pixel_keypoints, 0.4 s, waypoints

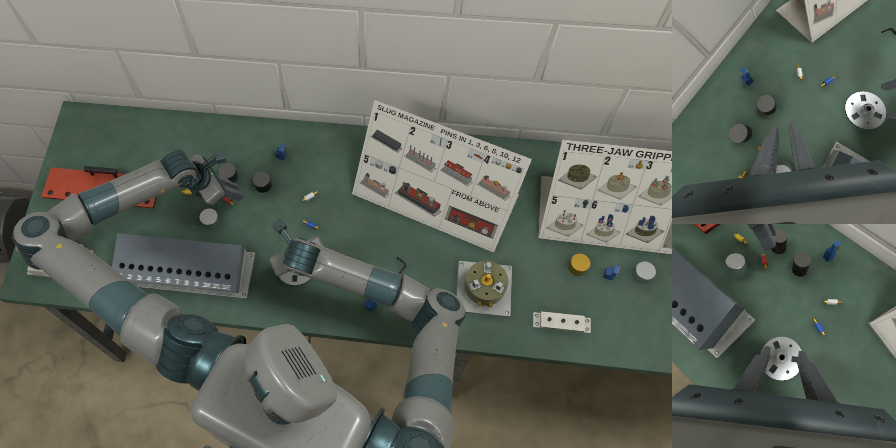R -111 81 1902, -13 3 99, 90 -41 13, 50. L -265 -85 1954, 40 17 90, 53 76 -38, 19. Base. Camera 1846, -5 -42 -91

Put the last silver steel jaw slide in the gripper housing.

R462559533446566531470550531 L375436500404459500396443500 B500500500
